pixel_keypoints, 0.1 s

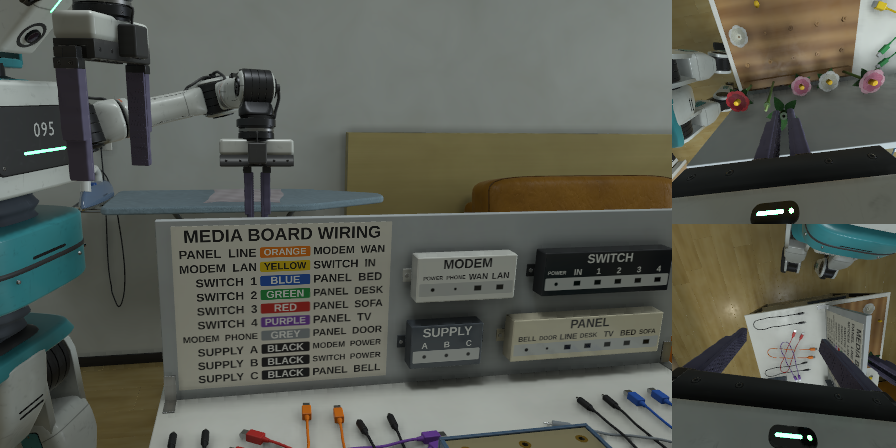R -269 -75 667, -2 97 23, 13 -23 97, 128. L -142 14 995, 0 100 9, 98 -2 18, 12. Base. Camera 538, 2 -97 -23

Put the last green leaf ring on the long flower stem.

R272254500 L408414493417514492403515493 B500500500
